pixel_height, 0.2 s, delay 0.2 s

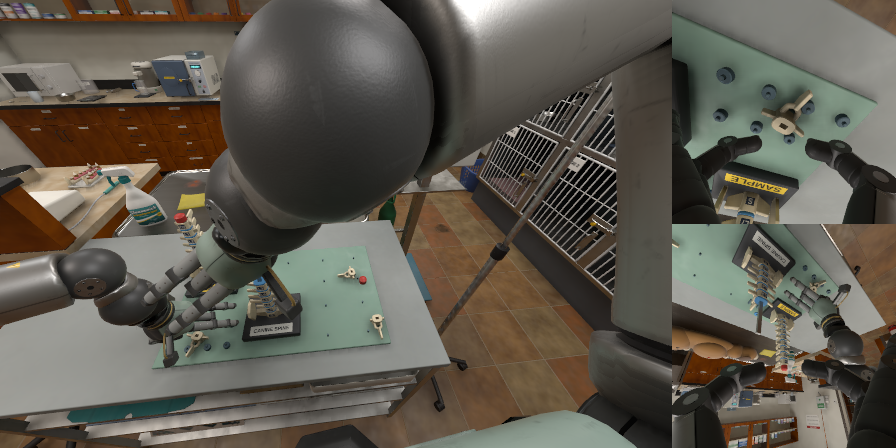R -152 273 214, -47 80 39, -63 1 -77, 33, tips 0 -26 129, 23 103 129, 0 25 131, -23 102 129. L -363 587 242, -4 98 19, -92 4 -39, 41, tips 0 30 128, 23 -102 129, 0 -29 131, -23 -103 129. Base. Camera 635, 0 67 74, 100 0 0

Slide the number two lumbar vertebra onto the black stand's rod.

R236262362500500500500t500500500i500500500m500499500r500500500 L192331047500500500499t500500500i500500500m500500500r500500500 B500500500
